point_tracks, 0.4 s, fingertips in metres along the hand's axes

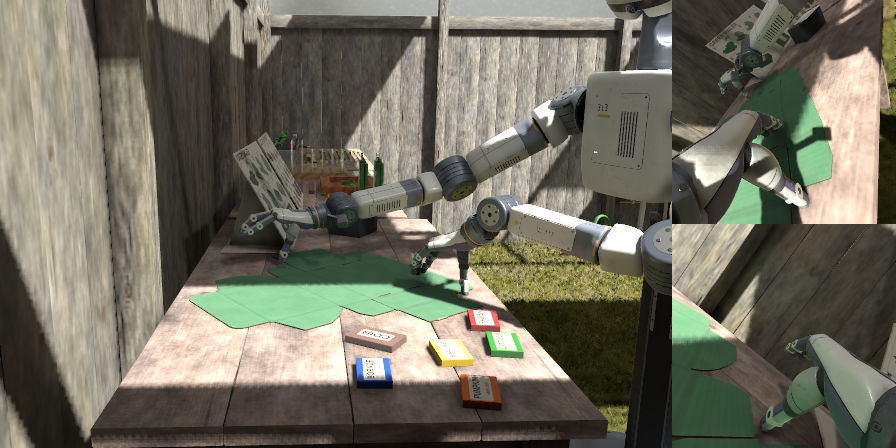R -177 55 1530, -63 78 -4, -71 -60 -37, 96, tips 15 -11 123, 21 106 124, 4 106 125, -13 107 122, -28 104 102. L 234 121 1369, -14 93 34, 69 34 -64, 96, tips 15 13 123, 21 -106 124, 4 -106 125, -13 -107 122, -28 -104 102. Base. Camera 428, 0 -98 -21
0: (293.6, 207.6, 1.535)
1: (280.2, 259.2, 1.552)
2: (244.5, 231.5, 1.509)
3 thumb: (0.015, -0.011, 0.123)
4 index: (0.021, 0.106, 0.124)
5 middle: (0.004, 0.106, 0.125)
6 ring: (-0.013, 0.107, 0.122)
7 little: (-0.028, 0.104, 0.102)
10: (452.8, 227.6, 1.328)
11: (463.1, 289.2, 1.332)
12: (421.0, 268.0, 1.407)
13 thumb: (0.015, 0.013, 0.123)
14 index: (0.021, -0.106, 0.124)
15 middle: (0.004, -0.106, 0.125)
16 ring: (-0.013, -0.107, 0.122)
17 little: (-0.028, -0.104, 0.102)
base: (0.000, 0.000, 0.000)

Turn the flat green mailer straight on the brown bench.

0: (301.2, 206.9, 1.540)
1: (292.5, 259.2, 1.558)
2: (255.1, 235.4, 1.511)
3 thumb: (0.016, -0.013, 0.122)
10: (450.4, 229.1, 1.318)
11: (460.9, 291.0, 1.323)
12: (417.9, 269.8, 1.395)
13 thumb: (0.015, 0.012, 0.123)
